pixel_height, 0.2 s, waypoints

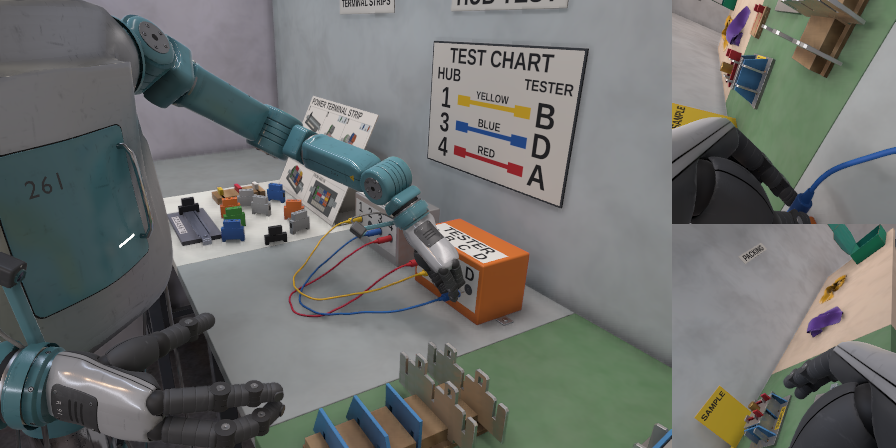R -94 269 353, 77 10 62, 62 10 -78, 96, tips 15 -12 123, 21 106 124, 4 106 125. L 188 444 756, 36 92 17, -47 1 88, 2, tips 15 -35 124, 16 -58 126, 6 -45 63. Base. Camera 512, -1 38 92, 100 2 0

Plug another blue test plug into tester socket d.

R232357242 L452290068500500501498t501493498i501508498m500500501 B500500500
